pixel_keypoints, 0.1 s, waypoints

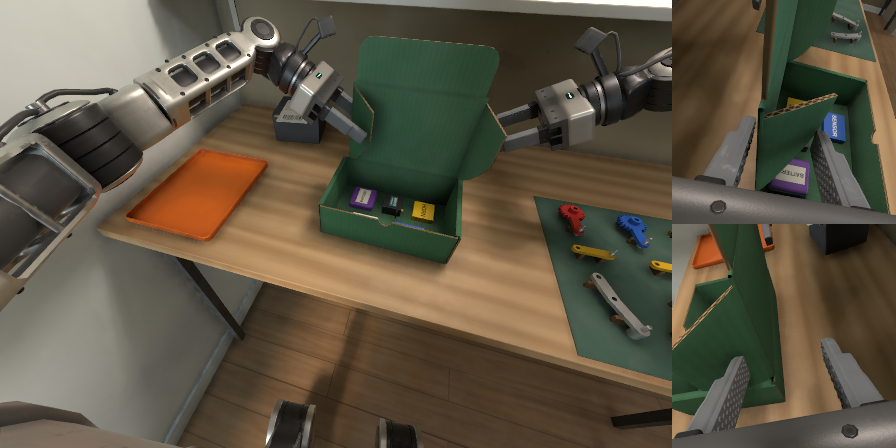R 261 -149 453, -81 17 56, 28 -72 63, 62. L 47 -174 476, 81 53 23, -29 72 -64, 48. Base. Head 9 49. Camera 392, 0 -66 -75

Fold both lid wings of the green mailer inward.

R744324501653389496649350504 L469288497522364512528344489 B500500500 E499499
